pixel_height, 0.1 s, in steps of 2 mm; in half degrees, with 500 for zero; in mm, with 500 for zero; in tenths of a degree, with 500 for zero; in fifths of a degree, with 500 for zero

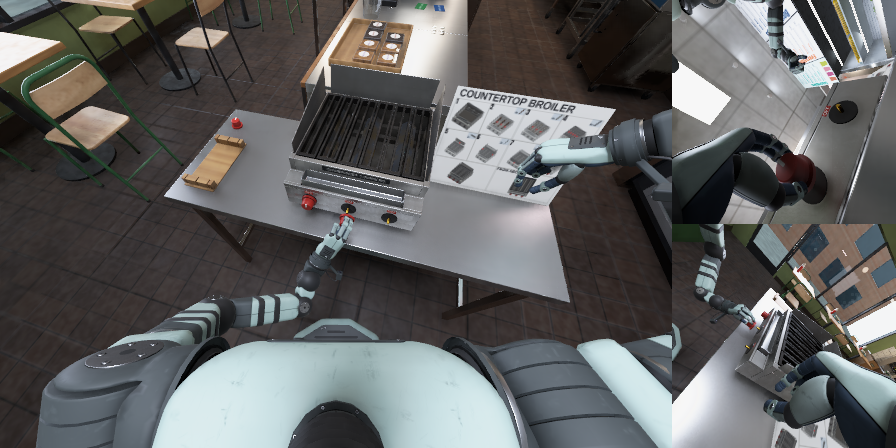R 370 339 279, 0 100 1, -82 -1 57, 6, tips 13 26 105, 13 53 106, 5 37 62, -8 34 55. L 26 573 330, 36 -1 93, -34 93 15, 28, tips 13 -19 104, 20 -60 105, 5 -59 105, -8 -36 47. Base. Head 0 60. Camera 1387, 0 87 50, 100 0 0

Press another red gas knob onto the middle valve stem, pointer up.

R527184524500500500499t500500500i499500499m500500500r500500500 L343219408498499497485t501489498i499507498m500502499r500500500 B500500500
